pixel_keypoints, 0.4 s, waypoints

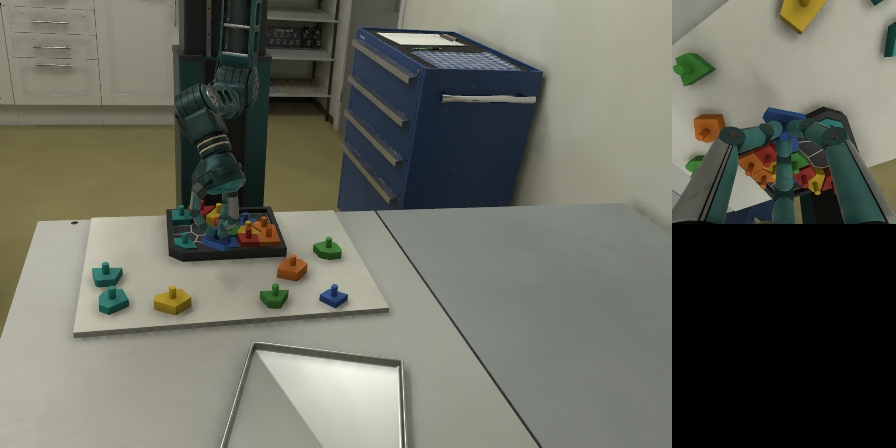R -232 10 1202, -10 88 45, -73 -38 57, 7, tips 0 -11 151, 11 6 151, -10 6 152. Base. Camera 691, 10 -88 -46

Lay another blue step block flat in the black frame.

R375397564378479566371475558t500513493i483490489m516490490
